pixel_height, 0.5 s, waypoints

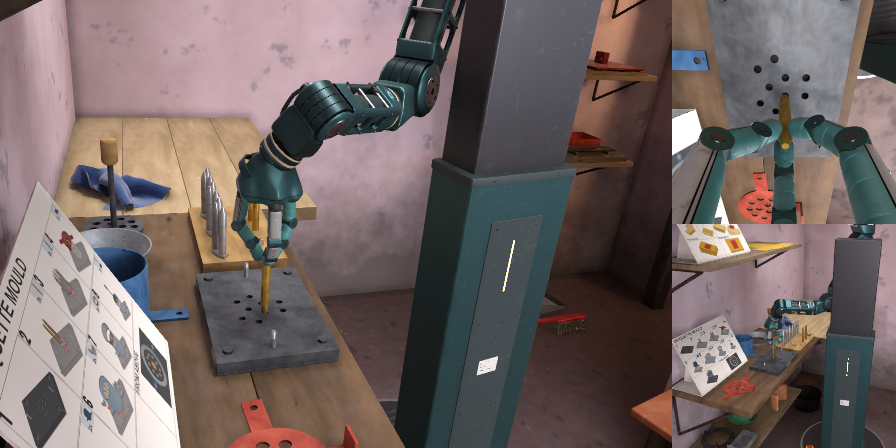R -75 411 841, -1 100 0, 98 1 -21, 8, tips 0 -11 152, 11 7 152, -11 6 152. Base. Camera 539, 3 39 92, 100 -8 0

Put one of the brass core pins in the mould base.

R265259117500500500492t500512494i484492490m515492491 B500500500
